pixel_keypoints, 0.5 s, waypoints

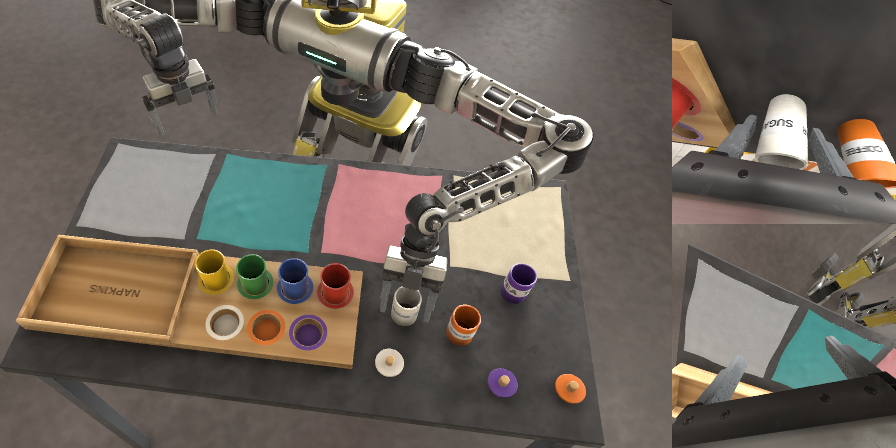R -319 -226 1163, 0 57 82, 87 -40 28, 110. L 135 166 1057, -12 88 46, 97 21 -14, 74. Base. Camera 1003, 0 -57 -82

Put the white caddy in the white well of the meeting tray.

R337275499322356500379325499 L579553485592634497544617497 B500500500
